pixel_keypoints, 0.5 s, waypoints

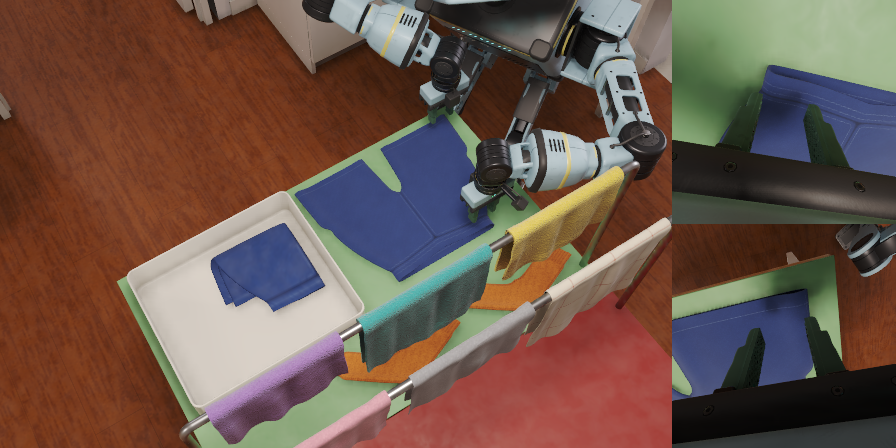R 260 -273 1894, 4 48 88, 86 -46 22, 41. L 336 -29 1754, 5 49 87, -85 47 -22, 43. Base. Camera 2372, -4 -49 -87

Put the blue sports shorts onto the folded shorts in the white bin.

R606304518 L649457519632506518653487518 B500500500
